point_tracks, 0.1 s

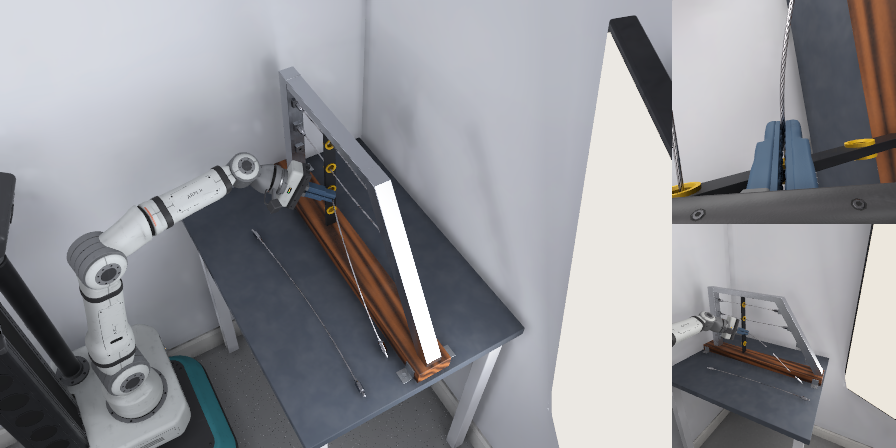R -16 -69 1535, 90 24 36, -42 68 60, 2. Base. Camera 1322, -1 -64 -77
0: (282.7, 181.4, 1.492)
1: (330.5, 191.4, 1.528)
2: (326.6, 197.8, 1.542)
base: (0.000, 0.000, 0.000)

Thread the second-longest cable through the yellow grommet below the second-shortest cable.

0: (281.7, 179.3, 1.496)
1: (329.4, 191.2, 1.528)
2: (326.0, 197.0, 1.540)
